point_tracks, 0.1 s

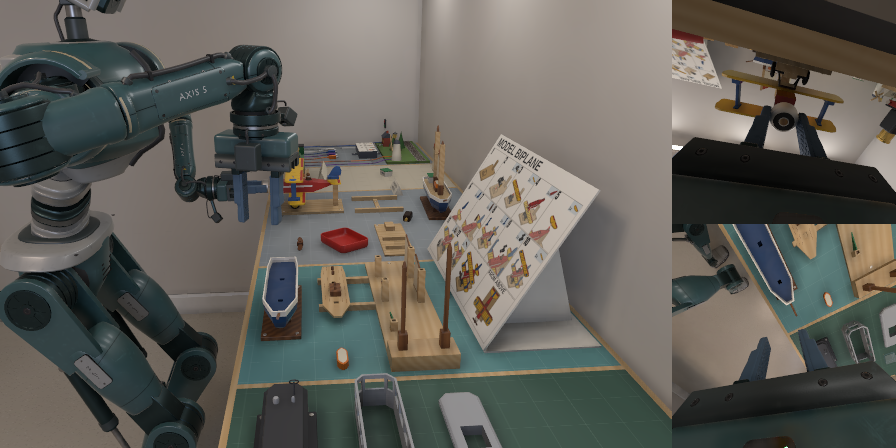R -113 -14 824, -1 94 35, 98 8 -21, 40. L -204 -105 1551, 100 -4 4, -5 -34 94, 36. Base. Camera 500, -2 -94 -34
0: (255.2, 133.0, 0.782)
1: (239.6, 211.7, 0.830)
2: (278.2, 214.9, 0.817)
10: (218.7, 187.0, 1.546)
11: (262.6, 182.9, 1.577)
12: (261.2, 188.4, 1.525)
base: (0.000, 0.000, 0.000)

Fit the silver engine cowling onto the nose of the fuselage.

10: (220.6, 187.0, 1.546)
11: (264.4, 183.1, 1.574)
12: (263.2, 188.0, 1.528)
